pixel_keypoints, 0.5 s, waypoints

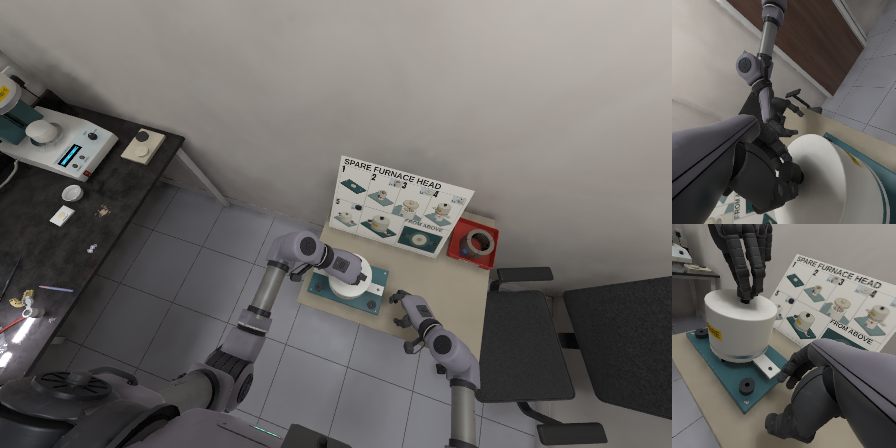R 187 272 821, -31 36 88, -7 -93 36, 42, tips 15 18 125, 23 75 126, 5 75 126, -11 40 66, -27 38 59. L 42 146 783, 24 17 96, -85 -45 29, 23, tips 14 -28 124, 22 -66 126, 5 -65 125, -12 -43 55, -28 -40 51. Base. Camera 1781, 0 -36 -93

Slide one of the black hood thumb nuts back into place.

R580623499559646498557610502t500499500i500500500m500500500r500500499l500500500 L504572504510568500518574505t506461482i498524491m500518492r500500500l500500500 B500500500
